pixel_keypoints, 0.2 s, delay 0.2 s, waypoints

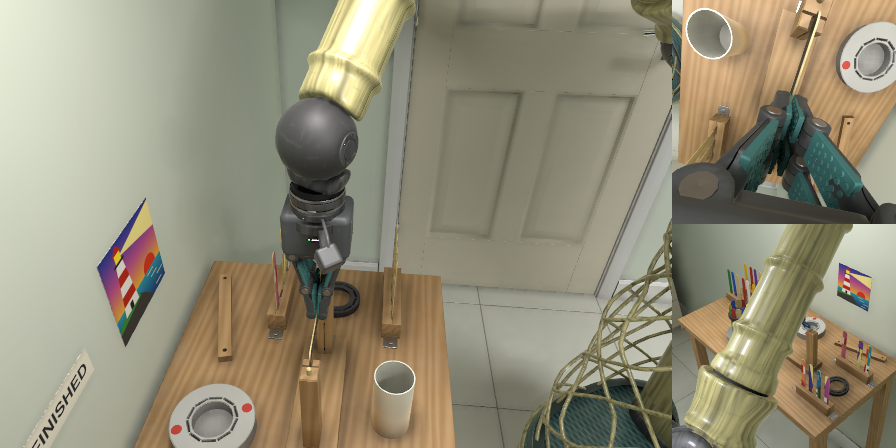R -22 96 693, -1 80 59, -99 -7 8, 1. Base. Camera 691, 0 -80 -60

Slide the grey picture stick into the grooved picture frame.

R481512515488620513476618513 B500500501
